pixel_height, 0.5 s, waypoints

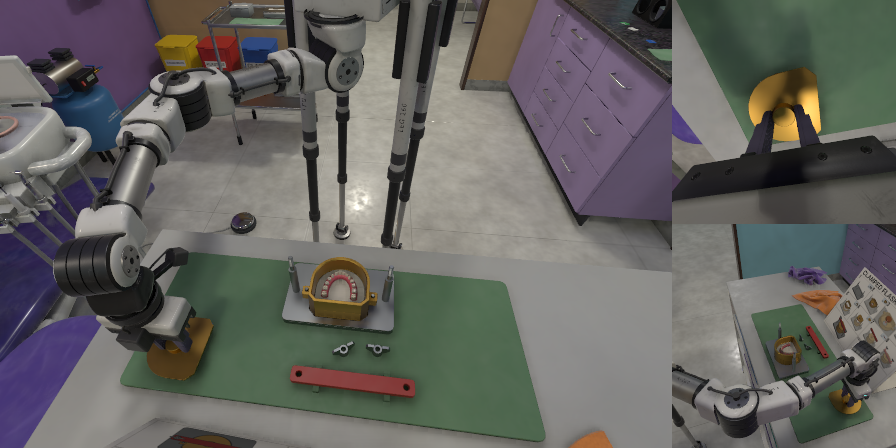R -274 527 219, 0 100 1, 99 0 -13, 30. Base. Camera 565, -1 74 67, 100 1 0

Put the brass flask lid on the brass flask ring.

R230315098500559501491 B500500500
